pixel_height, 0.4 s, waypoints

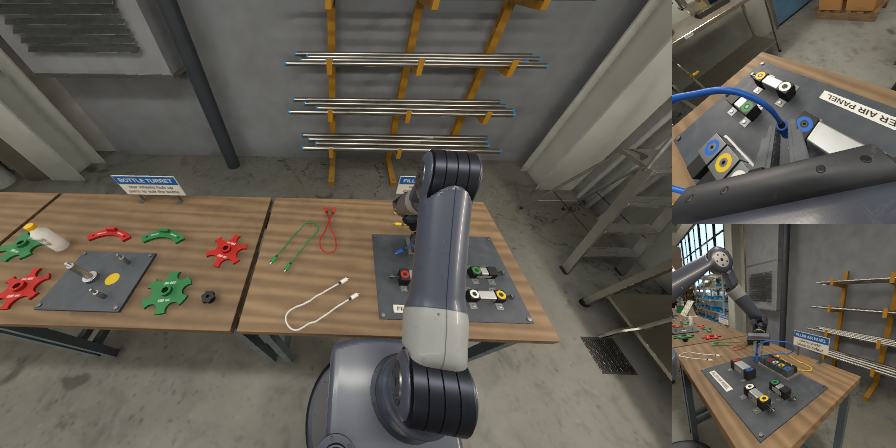R 367 663 410, 60 58 -55, -67 -1 -74, 13. Base. Head 4 50. Camera 767, 0 77 64, 100 0 0

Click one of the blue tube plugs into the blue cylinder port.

R442258103499500499487 B500500500
